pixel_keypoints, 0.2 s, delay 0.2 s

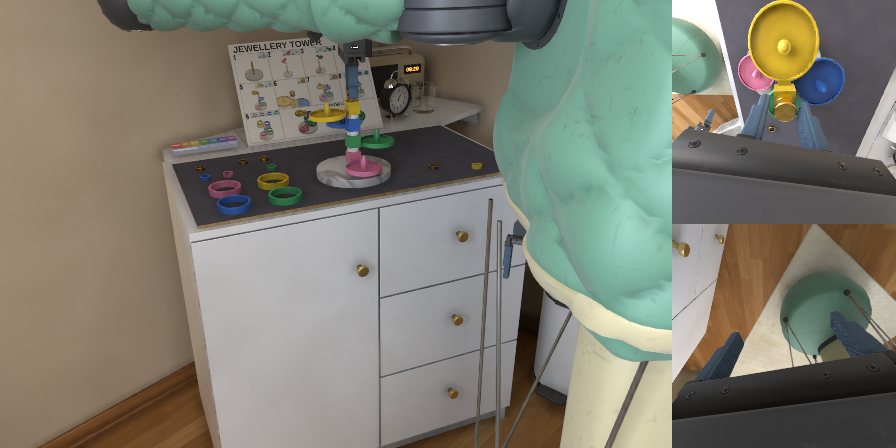R 428 116 1311, -4 96 28, 90 16 -42, 110. L 36 -304 1396, 3 90 43, -12 -42 90, 36. Camera 1329, -3 -91 -42

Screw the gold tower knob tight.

R704499500 L514219500513298493517302508
